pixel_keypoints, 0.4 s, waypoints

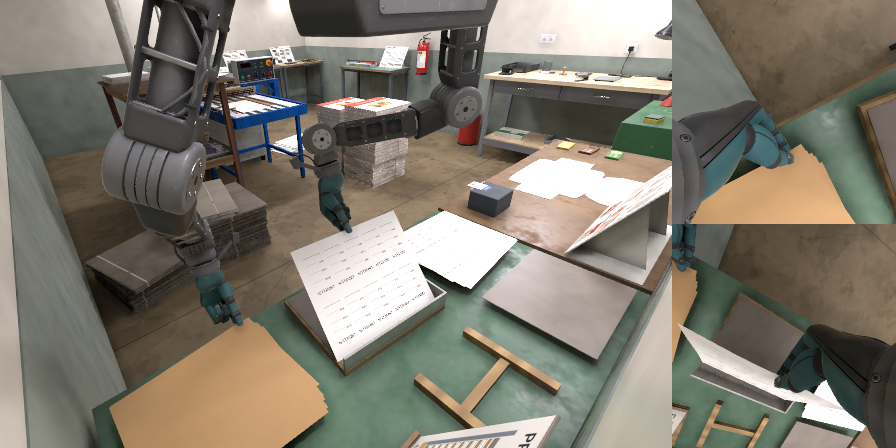R 25 13 823, 51 81 -29, -21 45 87, 0, tips 15 38 125, 17 51 126, 6 44 66, -10 42 59. L -234 232 811, 60 77 -23, 42 -54 -73, 0, tips 16 -38 125, 17 -52 126, 6 -43 74, -10 -40 66. Base. Camera 1465, -4 -86 -51

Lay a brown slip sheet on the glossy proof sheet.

R475481584498533589496537587t500508497i501493497m500500500r500499500 L373569478t499498498i500503499m500499500r500500500 B500500500
